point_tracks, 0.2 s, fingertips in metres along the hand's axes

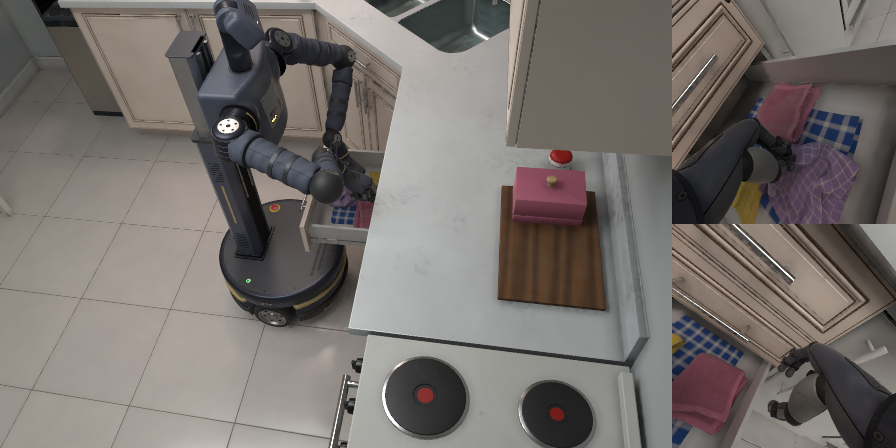R 96 -91 2021, 18 64 75, 96 4 -27, 44, tips 15 17 125, 24 76 126, 6 76 125, -10 40 66, -22 40 59. L 64 -132 2292, 7 61 79, -71 -53 47, 0, tips 15 -41 125, 24 -49 125, 6 -52 126, -10 -43 56, -22 -42 51. Base. Camera 2196, -11 -63 -77
0: (357.8, 171.7, 1.931)
1: (354.1, 196.1, 2.029)
2: (372.3, 196.7, 2.012)
3 thumb: (0.015, 0.017, 0.125)
4 index: (0.024, 0.076, 0.126)
5 middle: (0.006, 0.076, 0.125)
6 ring: (-0.010, 0.040, 0.066)
7 little: (-0.022, 0.040, 0.059)
10: (349.7, 167.8, 2.197)
11: (349.5, 187.6, 2.297)
12: (353.2, 190.2, 2.287)
13 thumb: (0.015, -0.041, 0.125)
14 index: (0.024, -0.049, 0.125)
15 middle: (0.006, -0.052, 0.126)
16 ring: (-0.010, -0.043, 0.056)
17 little: (-0.022, -0.042, 0.051)
base: (0.000, 0.000, 0.000)

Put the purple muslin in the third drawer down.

4 index: (0.024, 0.077, 0.126)
7 little: (-0.021, 0.040, 0.059)
10: (350.6, 168.5, 2.193)
11: (350.9, 188.3, 2.292)
12: (354.2, 191.1, 2.282)
13 thumb: (0.023, -0.089, 0.093)
14 index: (0.016, -0.027, 0.113)
15 middle: (0.004, -0.027, 0.109)
17 little: (-0.021, -0.041, 0.051)
